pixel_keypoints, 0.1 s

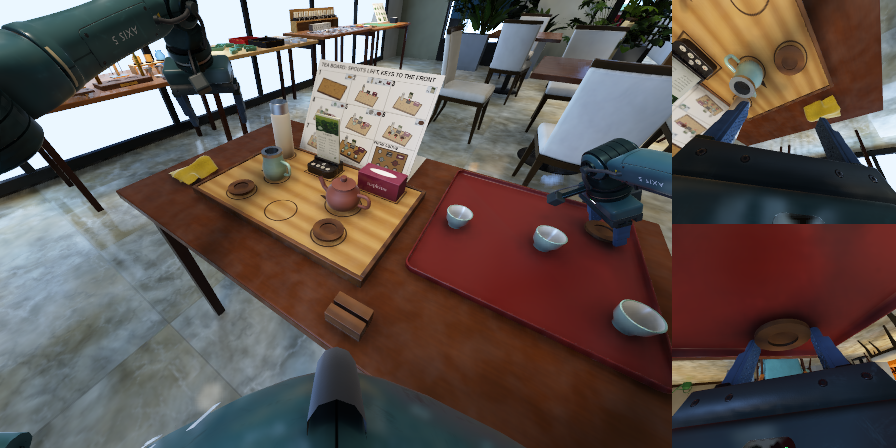R 634 10 582, 56 64 53, 9 -68 73, 70. L -262 -238 557, -6 45 89, -98 12 -13, 94. Base. Head 0 43. Camera 1179, 0 -73 -68

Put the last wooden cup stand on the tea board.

R769451500780524507756488494 B500500500 E499499
